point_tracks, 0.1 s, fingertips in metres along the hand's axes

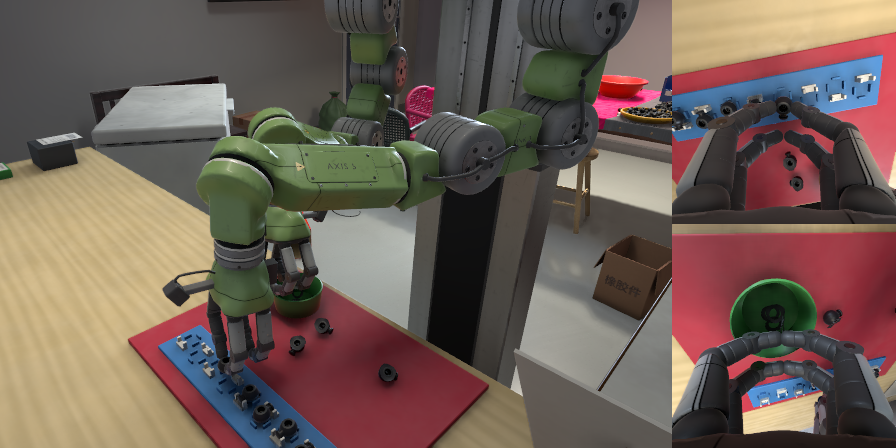R -83 114 782, 4 98 19, 67 12 -74, 0, tips 18 -8 131, 18 4 130, -18 5 130, -18 -6 130. L -131 174 636, -10 89 44, -53 -42 73, 14, tips 18 14 146, 18 -16 147, -18 -8 143, -18 8 143. Base. Camera 508, 0 -89 -45
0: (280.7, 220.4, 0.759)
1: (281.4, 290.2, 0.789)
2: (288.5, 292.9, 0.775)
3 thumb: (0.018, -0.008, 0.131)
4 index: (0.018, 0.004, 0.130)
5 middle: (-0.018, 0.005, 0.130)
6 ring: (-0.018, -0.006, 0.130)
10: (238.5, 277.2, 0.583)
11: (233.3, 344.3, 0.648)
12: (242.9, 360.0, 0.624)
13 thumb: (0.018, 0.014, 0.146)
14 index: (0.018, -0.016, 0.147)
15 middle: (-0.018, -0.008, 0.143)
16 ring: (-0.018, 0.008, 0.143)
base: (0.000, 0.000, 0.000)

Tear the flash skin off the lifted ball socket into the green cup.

0: (280.6, 220.4, 0.759)
1: (281.5, 290.2, 0.789)
2: (288.6, 292.9, 0.774)
3 thumb: (0.018, 0.000, 0.125)
4 index: (0.018, -0.007, 0.123)
5 middle: (-0.018, -0.007, 0.123)
6 ring: (-0.018, 0.006, 0.122)
10: (236.0, 279.2, 0.592)
11: (232.5, 351.9, 0.647)
12: (238.9, 360.3, 0.632)
13 thumb: (0.018, 0.009, 0.145)
14 index: (0.018, -0.008, 0.144)
15 middle: (-0.018, -0.008, 0.144)
16 ring: (-0.018, 0.009, 0.144)
